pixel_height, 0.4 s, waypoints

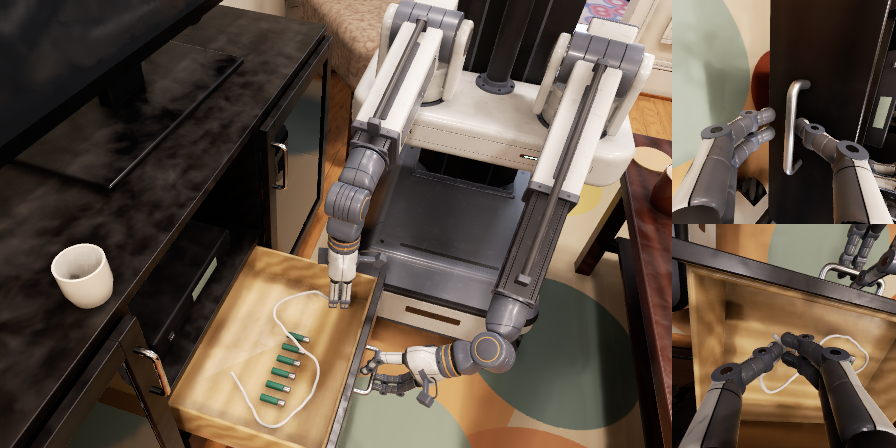R 57 841 627, 0 99 -10, -1 -10 -99, 0, tips 0 -10 146, 12 5 147, -12 4 146. L 131 922 503, -80 59 11, -57 -80 18, 19, tips 0 19 146, 12 -17 147, -12 -17 147. Camera 960, 4 71 71, 100 -6 0

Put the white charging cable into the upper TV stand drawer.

R329306062499500500500t500530482i500477487m500479488 L372375038500500500501t500500500
